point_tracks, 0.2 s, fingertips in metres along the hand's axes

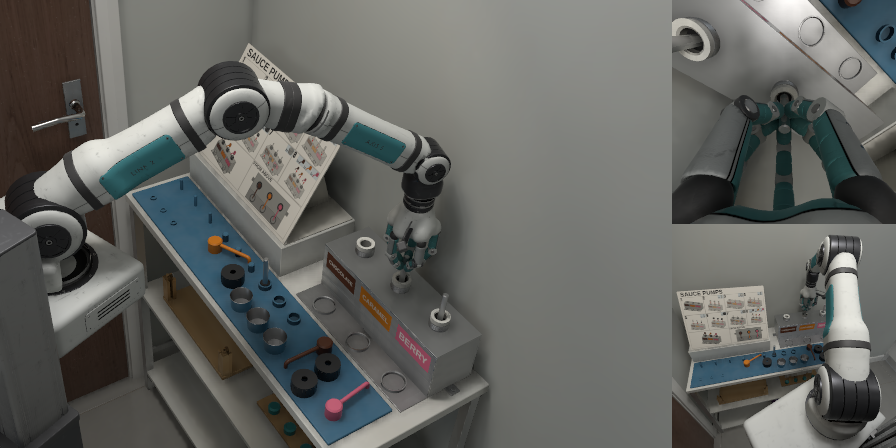R 142 76 1698, -10 76 64, -29 -64 71, 12, tips 0 -13 146, 13 -4 146, 9 12 146, -8 11 146, -13 -4 145. Base. Camera 1330, 9 -76 -64
0: (414.5, 214.9, 1.621)
1: (407.6, 265.5, 1.687)
2: (402.2, 255.1, 1.709)
3 thumb: (0.000, -0.013, 0.146)
4 index: (0.013, -0.004, 0.146)
5 middle: (0.009, 0.012, 0.146)
6 ring: (-0.008, 0.011, 0.146)
7 little: (-0.013, -0.004, 0.145)
base: (0.000, 0.000, 0.000)

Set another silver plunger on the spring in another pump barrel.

0: (414.9, 205.1, 1.607)
1: (409.3, 258.8, 1.667)
2: (401.3, 243.9, 1.700)
3 thumb: (0.000, -0.020, 0.146)
4 index: (0.020, -0.006, 0.146)
5 middle: (0.012, 0.016, 0.145)
6 ring: (-0.012, 0.016, 0.146)
7 little: (-0.020, -0.007, 0.146)
